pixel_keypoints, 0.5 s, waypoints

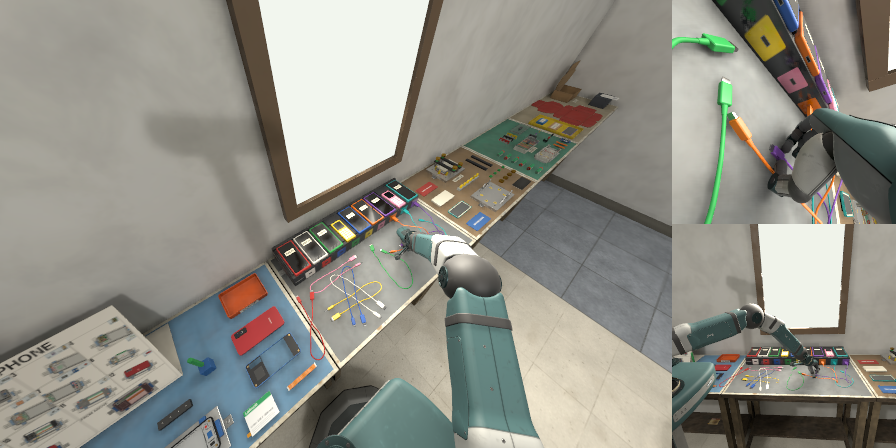R 311 89 1008, 32 51 80, -26 -76 59, 6, tips 16 30 106, 18 58 107, 6 43 74. Base. Head 52 50. Camera 826, 0 -64 -77

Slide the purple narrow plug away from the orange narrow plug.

R565511508568532510566529503t502506498i501496498m500500495 B500500500
